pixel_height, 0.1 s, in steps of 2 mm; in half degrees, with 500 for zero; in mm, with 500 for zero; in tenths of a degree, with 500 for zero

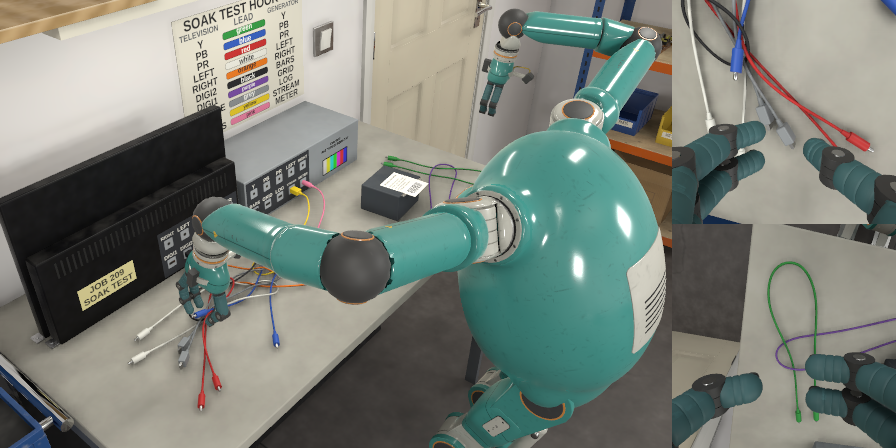R 409 734 1571, -9 99 5, -42 1 -91, 26, tips 0 -22 130, 12 21 131, -12 21 130. L -241 818 885, -22 97 12, 73 25 -63, 26, tips 0 22 146, 12 -21 147, -12 -21 147. Base. Camera 1785, 0 57 82, 100 -1 0

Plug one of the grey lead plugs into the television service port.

R489110525500500500501t500500500i500500500m500500500 L191324470504461503499t500500500i500500500m500500500
